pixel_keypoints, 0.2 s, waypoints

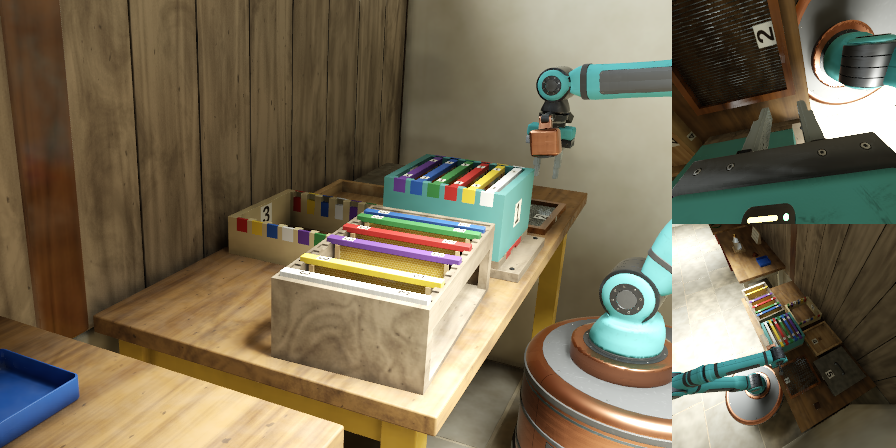R 536 -132 1849, -4 95 31, 88 18 -44, 36. Camera 609, 3 -95 -32

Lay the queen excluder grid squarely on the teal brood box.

R718374528701439528724444528
